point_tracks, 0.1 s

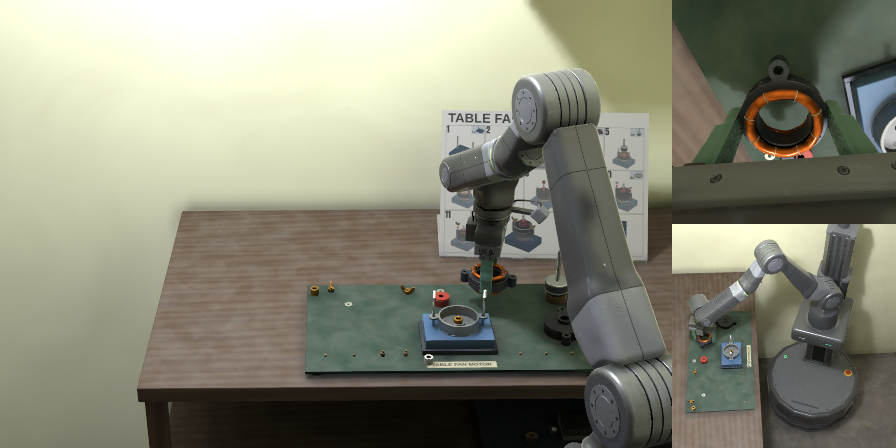R 282 97 2071, 1 89 46, -24 45 -86, 74. Camera 1965, 0 -89 -46
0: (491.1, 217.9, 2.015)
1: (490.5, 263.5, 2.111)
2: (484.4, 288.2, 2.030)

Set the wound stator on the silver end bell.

0: (486.6, 202.0, 1.973)
1: (484.2, 250.5, 2.065)
2: (481.9, 272.7, 1.992)
